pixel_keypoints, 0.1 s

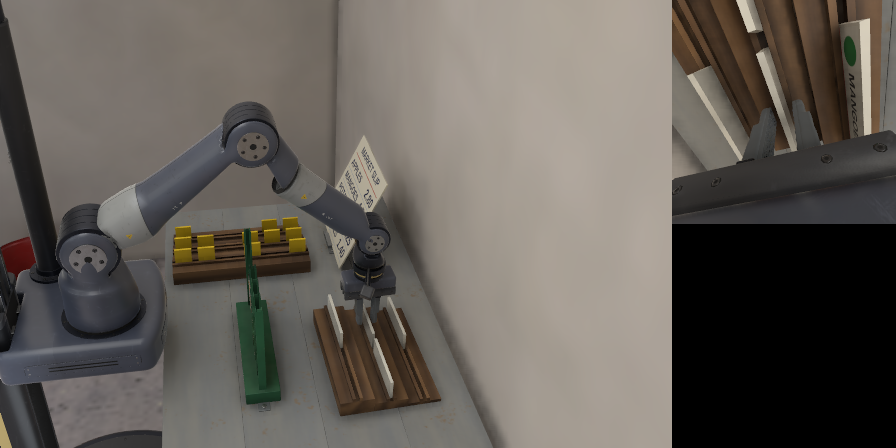R 66 205 1639, -2 83 56, -98 11 -19, 22. Base. Camera 1135, 2 -83 -55

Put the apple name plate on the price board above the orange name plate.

R531573500533636499525638501 B500500500
